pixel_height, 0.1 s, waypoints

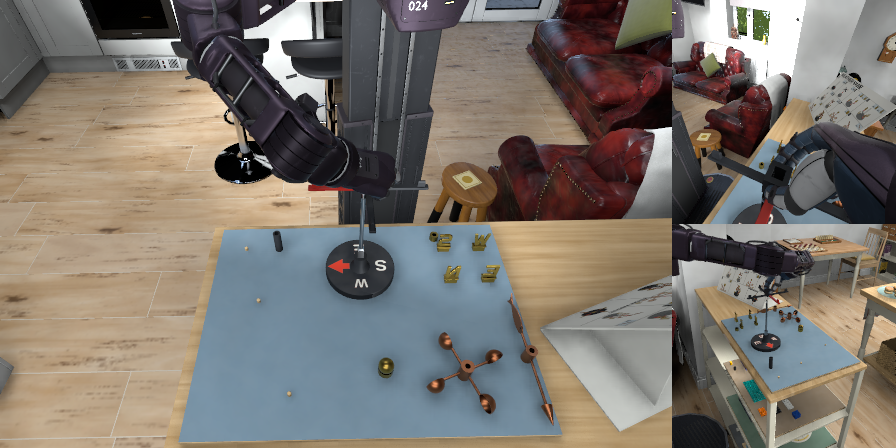R 47 448 495, -1 86 51, 100 0 2, 21, tips 13 22 104, 20 56 105, 5 56 105, -8 35 48, -18 34 44. Base. Camera 721, -1 74 67, 100 1 0

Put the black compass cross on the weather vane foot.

R364180263501500499486t502517495i499491498m499492497r500500500l500500500 B500500500
